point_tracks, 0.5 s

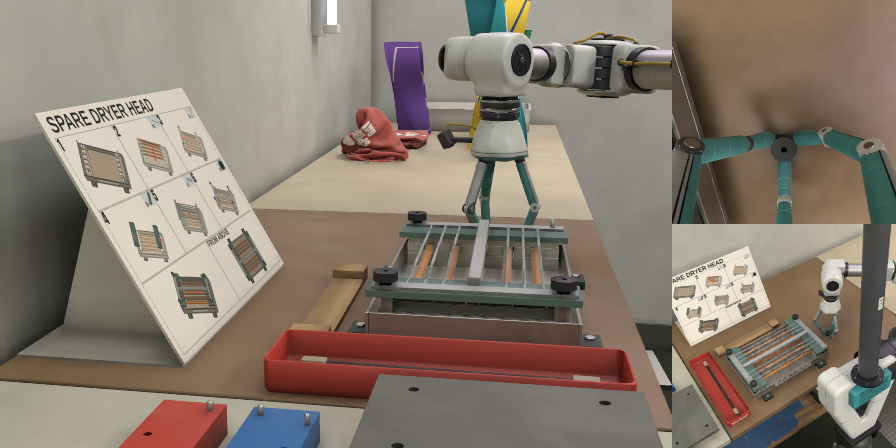R 245 41 1383, 1 98 21, 78 -14 61, 21, tips 0 -17 198, 15 9 199, -14 9 199. Camera 325, 0 -98 -21
0: (496.7, 172.8, 1.358)
1: (485.2, 252.0, 1.370)
2: (503.3, 247.8, 1.395)
3: (0.000, -0.017, 0.198)
4: (0.015, 0.009, 0.199)
5: (-0.014, 0.009, 0.199)

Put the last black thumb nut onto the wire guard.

0: (499.2, 140.8, 1.344)
1: (496.8, 221.0, 1.356)
2: (495.7, 217.4, 1.382)
3: (0.000, -0.005, 0.194)
4: (-0.001, 0.000, 0.193)
5: (0.003, -0.002, 0.192)
